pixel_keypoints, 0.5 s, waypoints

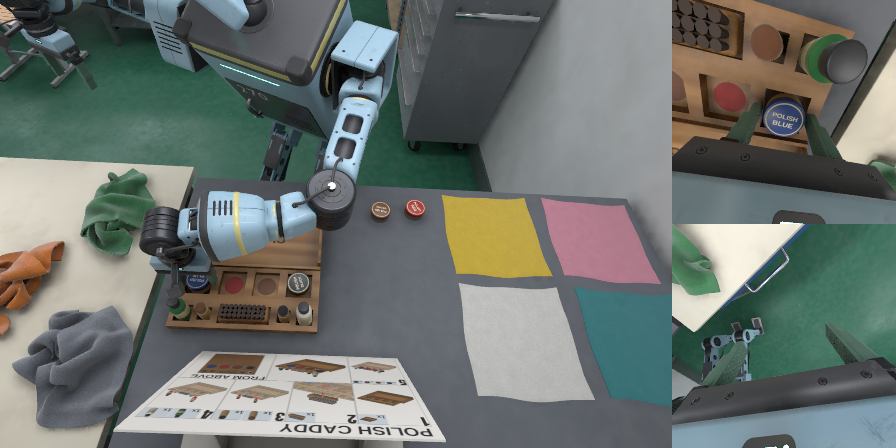R -696 -391 893, -4 54 84, -89 -40 21, 110. L -320 127 777, -5 54 84, -100 -5 -3, 62. Base. Camera 770, 4 -54 -84

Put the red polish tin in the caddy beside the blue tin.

L344524445342564452383567453
